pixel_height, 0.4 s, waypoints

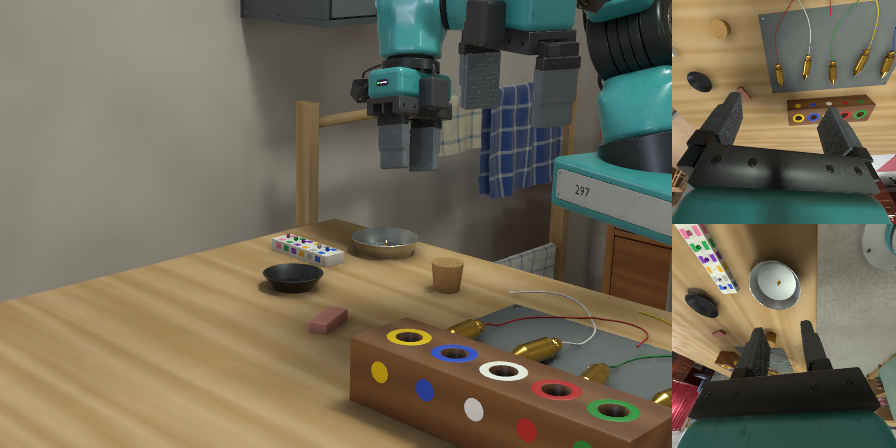R 91 286 1303, 0 95 -30, 72 21 66, 40. L 164 167 1006, 0 100 0, 49 0 -87, 94. Camera 395, 0 27 96, 100 -2 0

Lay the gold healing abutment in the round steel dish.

done
